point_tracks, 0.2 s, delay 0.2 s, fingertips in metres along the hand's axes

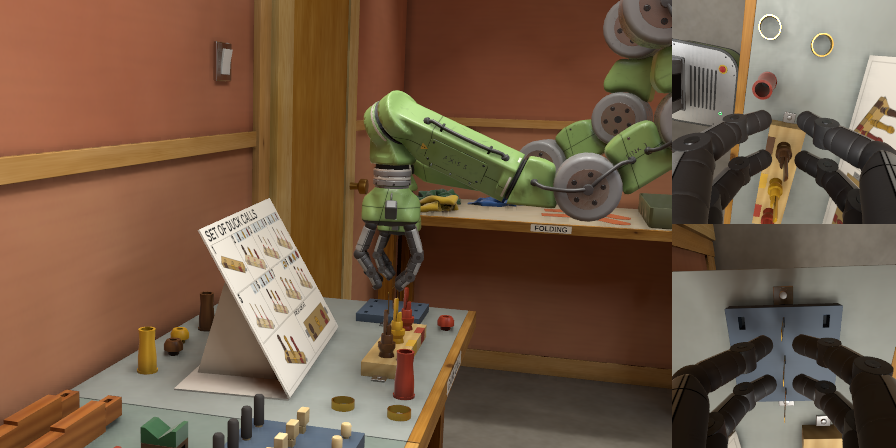R 136 108 1854, -3 99 15, 96 7 -26, 15, tips 18 -16 146, 18 15 146, -18 15 146, -18 -14 146. L 85 88 1343, -2 99 15, -100 -4 9, 19, tips 19 17 146, 18 -18 147, -18 -18 146, -18 17 146. Base. Camera 1301, 3 -99 -15
0: (398.9, 218.4, 1.835)
1: (388.9, 271.3, 1.858)
2: (404.2, 272.6, 1.849)
3 thumb: (0.018, -0.016, 0.146)
4 index: (0.018, 0.015, 0.146)
5 middle: (-0.018, 0.015, 0.146)
6 ring: (-0.018, -0.014, 0.146)
10: (390.3, 203.8, 1.325)
11: (375.6, 277.4, 1.345)
12: (400.0, 278.5, 1.341)
13 thumb: (0.019, 0.017, 0.146)
14 index: (0.018, -0.018, 0.147)
15 middle: (-0.018, -0.018, 0.146)
16 ring: (-0.018, 0.017, 0.146)
base: (0.000, 0.000, 0.000)

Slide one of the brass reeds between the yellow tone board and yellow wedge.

0: (398.2, 228.8, 1.840)
1: (388.0, 281.4, 1.863)
2: (403.8, 282.9, 1.853)
4 index: (0.018, 0.016, 0.146)
5 middle: (-0.018, 0.016, 0.146)
6 ring: (-0.018, -0.016, 0.146)
10: (390.1, 204.0, 1.325)
11: (375.4, 277.6, 1.345)
12: (399.9, 278.7, 1.341)
15 middle: (-0.018, -0.017, 0.146)
